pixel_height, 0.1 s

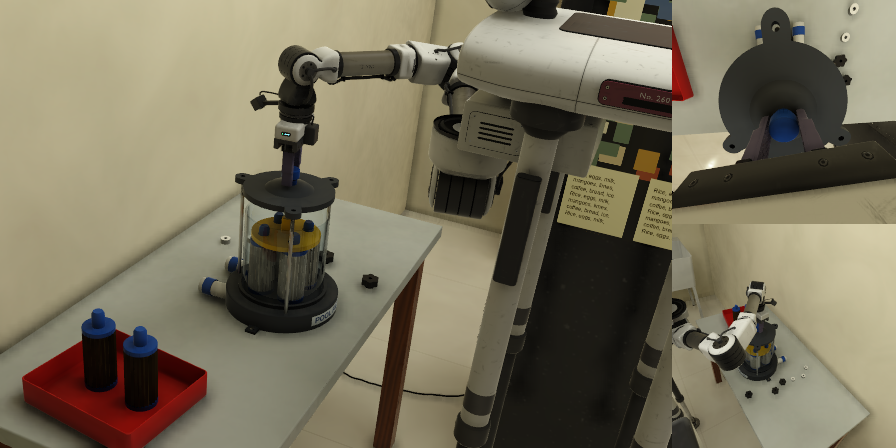R -36 585 1416, -1 100 1, 25 -1 97, 35. Base. Camera 880, 4 43 90, 100 -9 0

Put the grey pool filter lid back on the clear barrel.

R290176294500500500465
